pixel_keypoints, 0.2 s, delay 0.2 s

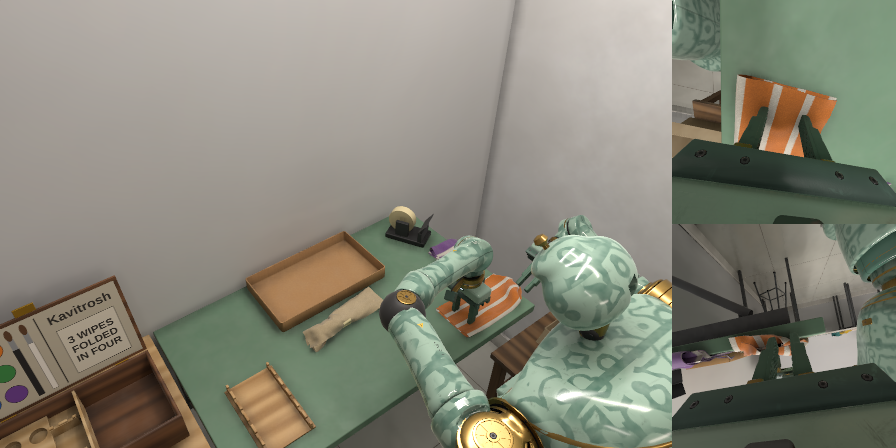R 516 167 1467, -70 71 -6, 57 52 -64, 18. L 331 230 1389, 5 77 63, -58 -50 65, 44. Base. Camera 1087, -4 -77 -64

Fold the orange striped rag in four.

R713547499678587499689599499 L631582500616618503636644498 B500500500
